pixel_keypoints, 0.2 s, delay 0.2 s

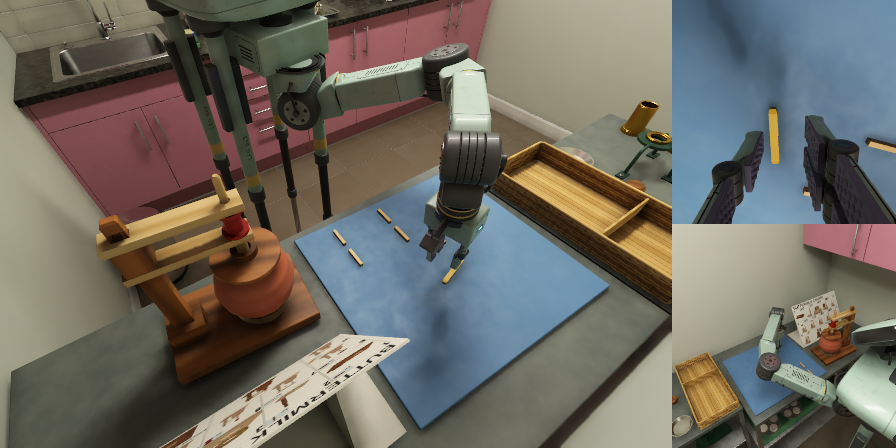R 208 58 640, 14 59 80, -73 -48 48, 32. Base. Camera 622, -4 -68 -73

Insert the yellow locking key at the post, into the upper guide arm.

R624495510627560510603539510
